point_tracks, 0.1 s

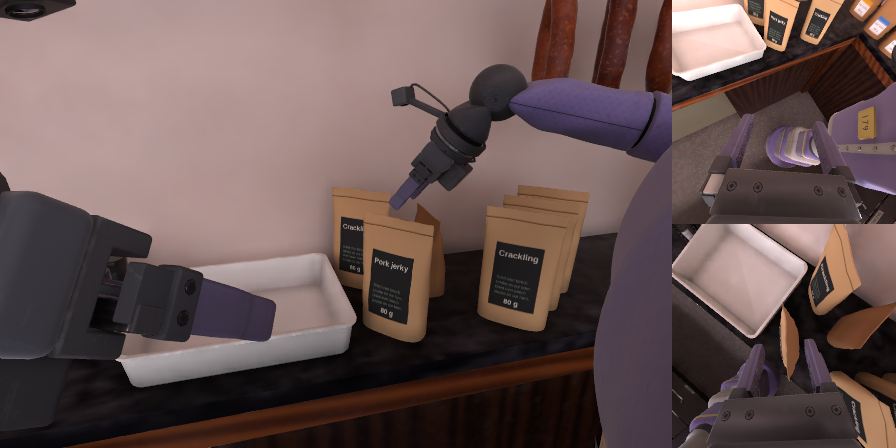R 101 -42 593, -50 63 60, 55 -31 78, 46. L -72 38 188, 38 31 87, 91 1 -41, 68. Camera 406, -2 -93 -36
0: (463.1, 130.0, 0.521)
1: (395.9, 200.1, 0.568)
2: (415.0, 188.2, 0.619)
10: (-251.2, 226.3, 0.083)
11: (257.9, 317.4, 0.170)
12: (109.2, 298.3, 0.206)

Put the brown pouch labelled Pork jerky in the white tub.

0: (457.4, 145.5, 0.532)
1: (391.9, 213.1, 0.578)
2: (411.1, 200.3, 0.630)
10: (-252.2, 227.2, 0.083)
11: (257.9, 317.6, 0.170)
12: (109.2, 298.4, 0.206)
